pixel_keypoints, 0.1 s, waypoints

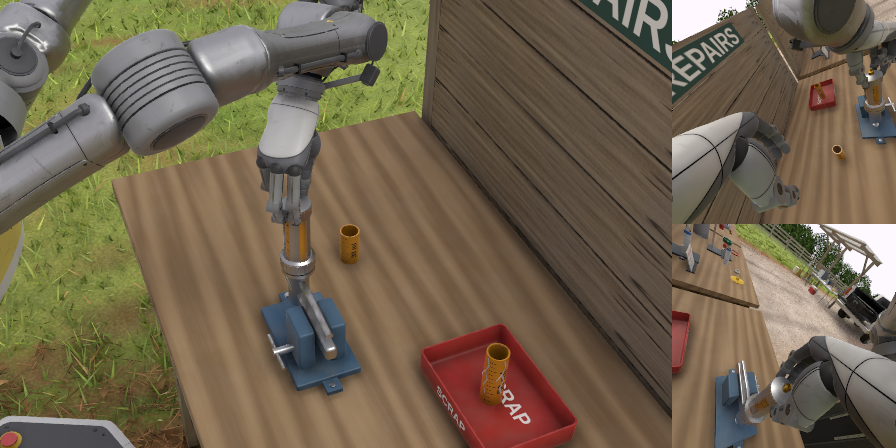R -55 -27 1256, -1 77 64, -33 60 -72, 33, tips 14 26 134, 26 75 135, 7 75 135, -11 46 60. L -10 -268 1425, -1 76 65, -84 -36 41, 48, tips 13 -19 134, 25 -83 136, 7 -83 135, -11 -43 71. Base. Camera 1036, 0 -76 -65

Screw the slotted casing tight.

R456361499463456496453482503t500502500i499499500m500499500r500499501 L493140500474233501512252499t500500500i500501500r500500500 B500500500
